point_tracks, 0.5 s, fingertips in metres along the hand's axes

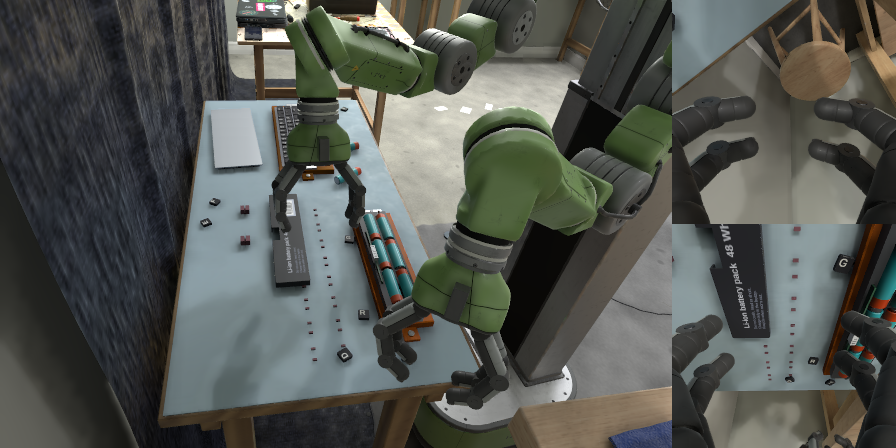R -27 -11 700, -1 92 39, 98 -7 18, 94, tips 18 -56 147, 18 53 147, -18 52 147, -18 -53 147. L 100 173 486, -23 92 31, 89 33 -30, 40, tips 18 28 131, 18 -28 131, -18 -28 131, -18 28 130. Base. Camera 522, 7 -77 -63
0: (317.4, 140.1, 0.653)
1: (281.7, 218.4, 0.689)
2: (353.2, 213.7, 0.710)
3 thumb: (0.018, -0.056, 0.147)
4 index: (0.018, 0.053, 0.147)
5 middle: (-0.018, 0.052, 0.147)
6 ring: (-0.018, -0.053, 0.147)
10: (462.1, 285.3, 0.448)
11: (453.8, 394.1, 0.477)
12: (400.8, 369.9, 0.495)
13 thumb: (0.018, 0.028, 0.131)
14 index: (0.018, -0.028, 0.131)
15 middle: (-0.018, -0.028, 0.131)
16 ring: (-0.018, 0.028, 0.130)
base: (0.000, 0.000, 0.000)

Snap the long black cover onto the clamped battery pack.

0: (286.5, 152.0, 0.684)
1: (260.5, 223.8, 0.729)
2: (315.1, 220.2, 0.746)
3 thumb: (0.018, -0.046, 0.147)
4 index: (0.018, 0.042, 0.147)
5 middle: (-0.018, 0.041, 0.147)
6 ring: (-0.018, -0.041, 0.147)
10: (462.3, 285.2, 0.448)
11: (454.2, 394.1, 0.476)
12: (400.9, 369.9, 0.495)
16 ring: (-0.018, 0.028, 0.131)
